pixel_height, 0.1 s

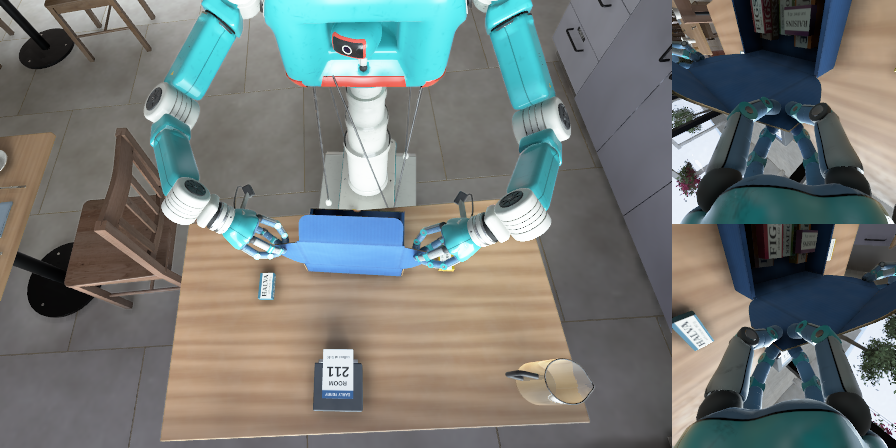R -188 742 295, 69 70 -18, 39 -57 -73, 11, tips 0 -12 124, 14 0 123, 0 13 124, -14 0 123. L 115 744 270, -71 71 -4, 52 56 64, 11, tips 0 12 124, 14 0 124, 0 -12 124, -15 0 124. Base. Camera 918, -8 90 42, 100 9 0

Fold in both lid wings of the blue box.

R279245176500500500490t500503499i495500500m500493499r506500500 L421252175500500500489t500494500i494500500m500507499r506500499 B500500500
